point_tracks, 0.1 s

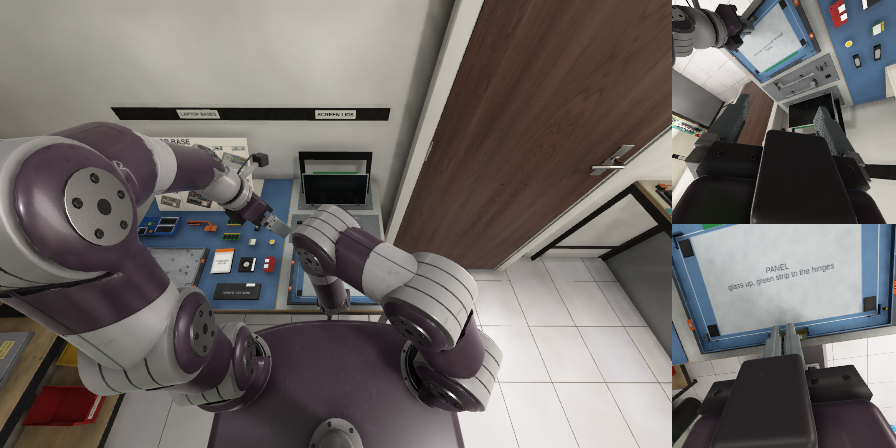R -8 239 823, -1 24 97, 100 1 1, 7. L -156 -11 611, 33 36 87, -69 -54 48, 94. Base. Head 0 55. Camera 851, 0 -57 -82
0: (332.4, 296.9, 0.706)
1: (328.3, 295.2, 0.823)
2: (336.6, 295.3, 0.823)
10: (239.2, 196.3, 0.506)
11: (259.1, 206.7, 0.638)
12: (285.4, 231.4, 0.583)
base: (0.000, 0.000, 0.000)
head: (-0.001, 0.959)

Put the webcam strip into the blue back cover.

0: (332.6, 297.0, 0.707)
1: (328.4, 295.4, 0.823)
2: (336.8, 295.4, 0.823)
10: (239.2, 196.4, 0.506)
11: (259.1, 206.7, 0.638)
12: (285.4, 231.5, 0.583)
